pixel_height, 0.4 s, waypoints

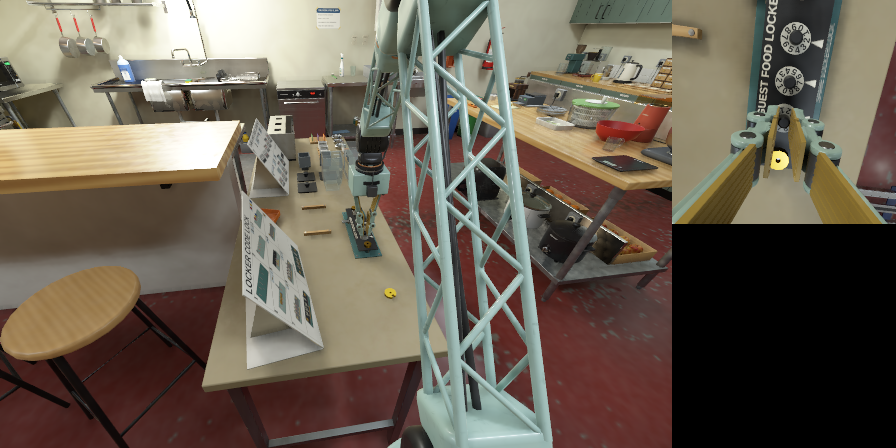R 106 610 809, 0 100 0, 99 0 14, 13. Base. Head -31 36. Camera 680, 0 59 81, 100 0 0

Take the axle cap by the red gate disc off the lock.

R364225082500500500487 B500500500
